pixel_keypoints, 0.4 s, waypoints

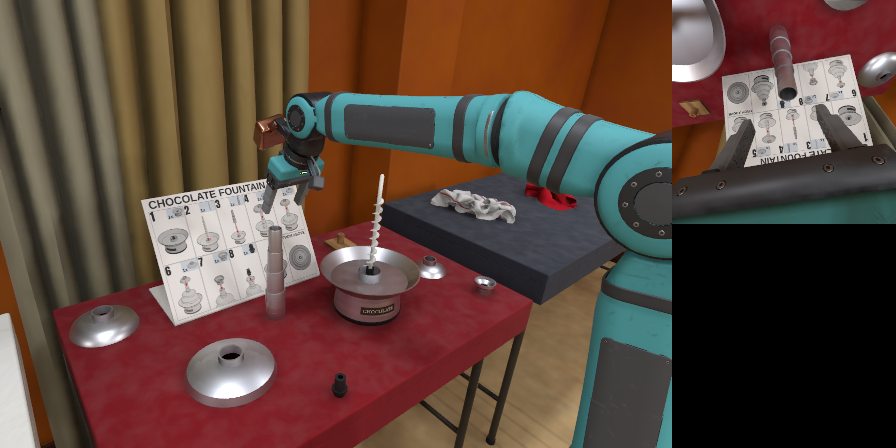R -115 -46 939, -34 69 64, -73 24 -64, 76. Camera 637, 5 -92 -40

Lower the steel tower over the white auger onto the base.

R452463552454511546420529547
